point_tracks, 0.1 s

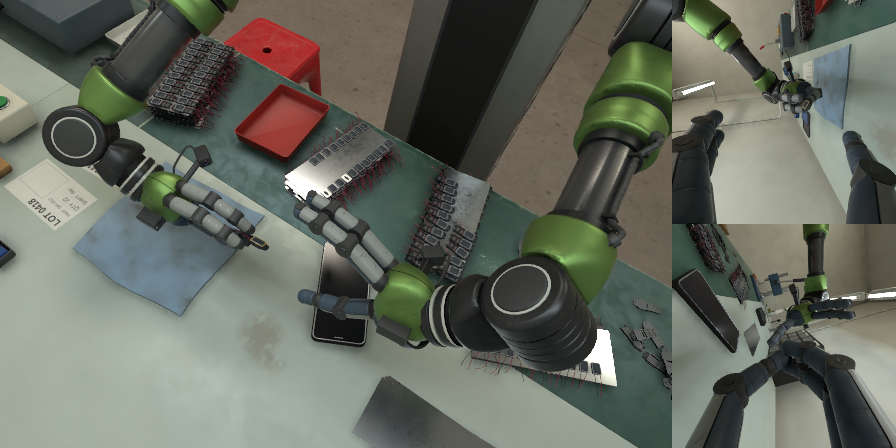R -121 15 582, 86 43 -29, -7 -46 -89, 0, tips 0 -4 145, 12 6 146, -12 5 146. L -27 37 511, -86 -40 32, -7 71 70, 126, tips 0 75 146, 12 -73 147, -12 -74 147. Camera 621, 9 -54 -84
0: (166.5, 195.4, 0.617)
1: (240.4, 238.1, 0.591)
2: (236.2, 231.2, 0.573)
3: (0.000, -0.004, 0.145)
4: (0.012, 0.006, 0.146)
5: (-0.012, 0.005, 0.146)
10: (409.8, 306.3, 0.473)
11: (308.4, 296.8, 0.562)
12: (312.6, 208.3, 0.460)
13: (0.000, 0.075, 0.146)
14: (0.012, -0.073, 0.147)
15: (-0.012, -0.074, 0.147)

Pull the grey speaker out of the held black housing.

3: (0.000, 0.001, 0.142)
4: (0.012, -0.001, 0.142)
5: (-0.012, 0.001, 0.144)
10: (408.7, 306.4, 0.475)
11: (307.7, 294.2, 0.559)
12: (311.8, 213.1, 0.467)
13: (0.000, 0.065, 0.146)
14: (0.012, -0.063, 0.147)
15: (-0.012, -0.063, 0.147)
